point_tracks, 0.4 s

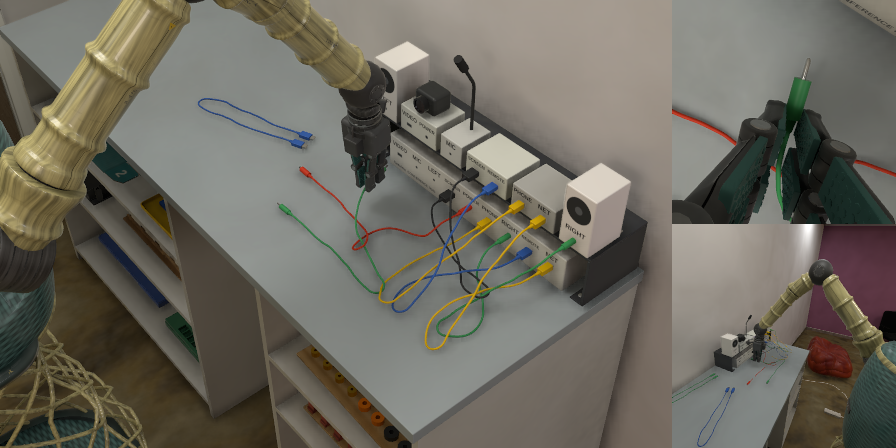R 67 -94 1957, 9 68 72, 76 42 -49, 10. Base. Camera 2202, -4 -73 -68
0: (365.1, 129.4, 1.870)
1: (363.3, 172.2, 1.964)
2: (375.2, 178.2, 1.950)
base: (0.000, 0.000, 0.000)

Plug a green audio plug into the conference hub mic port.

0: (386.0, 132.6, 1.897)
1: (387.0, 175.3, 1.989)
2: (393.4, 180.5, 1.977)
